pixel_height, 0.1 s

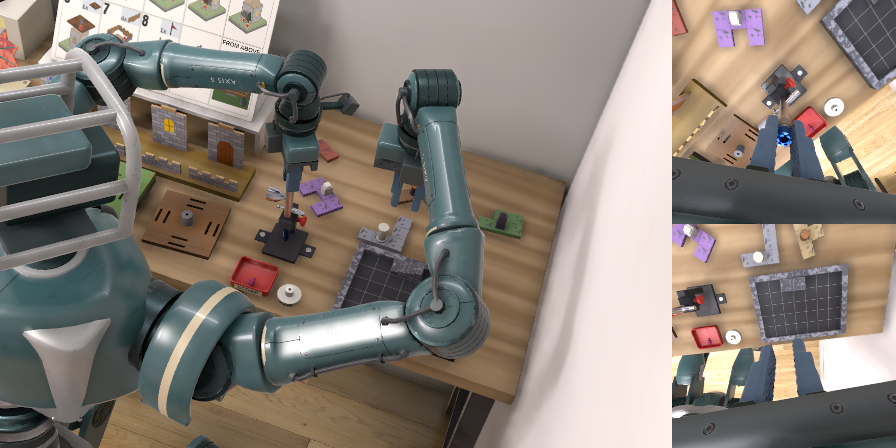R 205 997 909, 0 100 1, 97 0 -22, 20. L 38 1071 1003, -1 100 0, 23 0 -97, 14. Base. Camera 1234, 8 76 65, 99 -10 0

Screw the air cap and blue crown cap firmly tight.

R405198237 L290178165500498500493 B500500500
